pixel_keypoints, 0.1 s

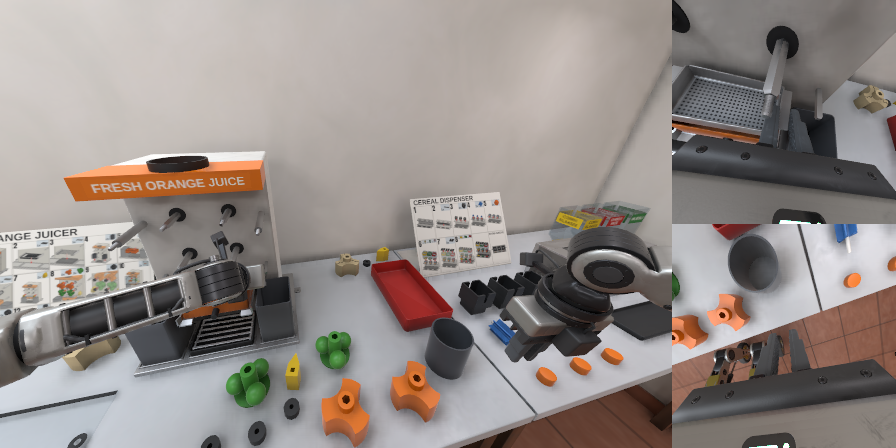R 310 214 375, -2 83 55, 100 -4 9, 15. L -225 135 559, -19 20 96, 97 -10 21, 14. Base. Camera 544, 0 -91 -42

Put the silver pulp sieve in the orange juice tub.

R723622499 L398585505414580501405582506 B500500500
